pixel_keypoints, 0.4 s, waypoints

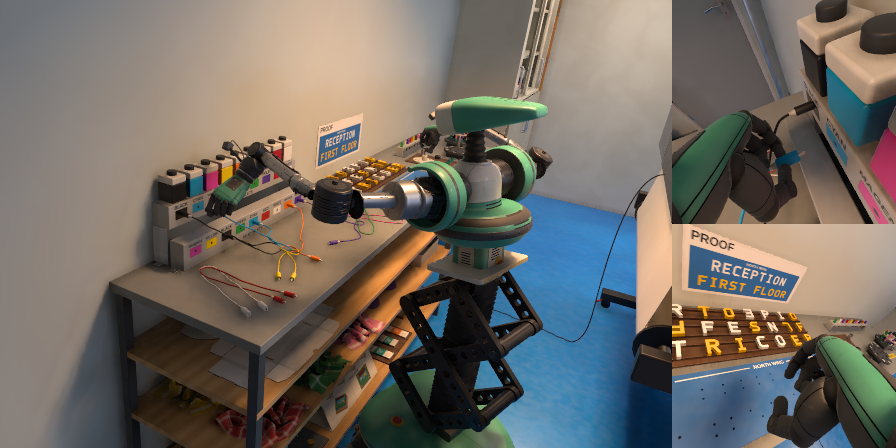R 351 -295 2141, -33 83 46, -30 -55 78, 12, tips 17 28 107, 17 66 108, 6 43 75, -10 41 66, -22 39 60. L -352 -25 1561, -40 78 49, 43 -31 85, 0, tips 18 -37 105, 18 -58 108, 7 -45 63, -10 -43 56, -22 -42 51. Base. Camera 756, 9 -92 -39

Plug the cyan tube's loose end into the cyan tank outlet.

R598348500t500500500i499500500m500500500r500500500l501500500 L381430507376481509369485504t503475482i506526479m500500501r500501500l500500500 B500500500
